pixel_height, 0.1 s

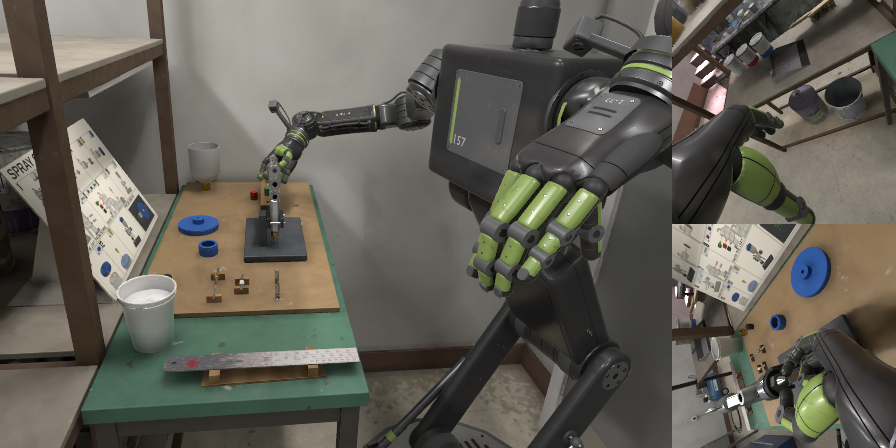R -131 363 1144, 12 1 -99, -69 72 -8, 4, tips 12 34 107, 20 60 108, 6 45 69, -10 42 62, -22 40 56. L 178 181 365, 0 100 0, 92 0 39, 96, tips 15 12 123, 21 -106 124, 4 -106 125, -13 -107 122, -28 -104 102. Base. Camera 534, 2 40 92, 100 -4 0

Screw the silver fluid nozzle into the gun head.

R274168173500500500496t508504498i498495498m500500499r500500500l501500499 L539256352500500500500 B500500500
